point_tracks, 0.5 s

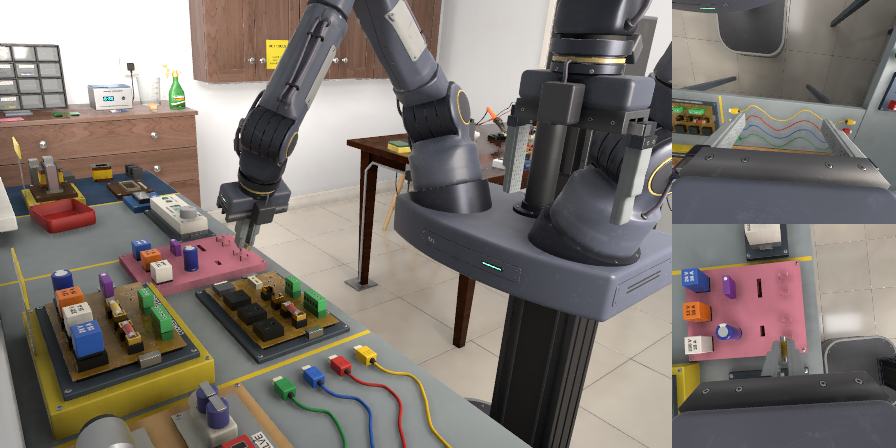R -163 27 920, -28 72 63, 81 -17 56, 9. L 234 -30 532, -3 94 35, 60 29 -75, 110. Base. Camera 414, 3 -94 -35
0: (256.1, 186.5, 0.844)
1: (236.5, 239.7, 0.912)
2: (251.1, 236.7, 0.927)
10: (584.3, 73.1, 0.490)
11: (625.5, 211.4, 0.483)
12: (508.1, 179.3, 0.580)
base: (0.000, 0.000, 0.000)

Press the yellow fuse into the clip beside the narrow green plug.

0: (280.9, 206.2, 0.743)
1: (259.3, 263.8, 0.813)
2: (270.5, 261.1, 0.824)
10: (584.7, 73.5, 0.489)
11: (625.9, 212.0, 0.483)
12: (508.4, 179.7, 0.580)
